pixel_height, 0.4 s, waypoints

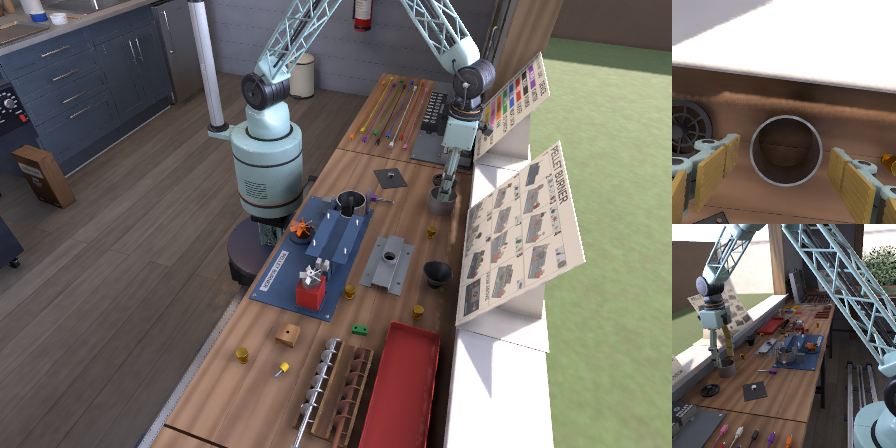R 374 729 1021, 0 100 0, -32 0 -95, 100. Base. Camera 823, 2 66 75, 100 -3 0

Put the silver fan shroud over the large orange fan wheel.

R444188077 B500500500
